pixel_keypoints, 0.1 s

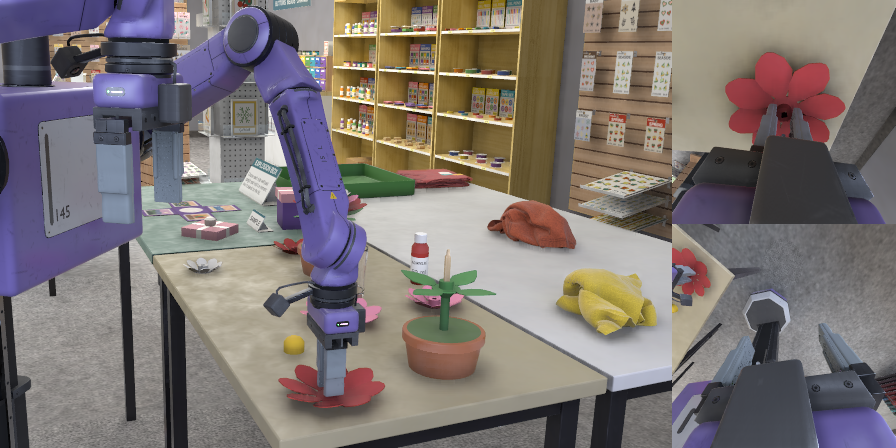R -189 -24 732, -2 97 22, -22 21 -95, 94. L -8 230 1076, -2 97 22, 31 22 -93, 22. Base. Camera 486, 2 -97 -22

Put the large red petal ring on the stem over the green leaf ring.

R305279500 L496599497499723499490708495 B500500500
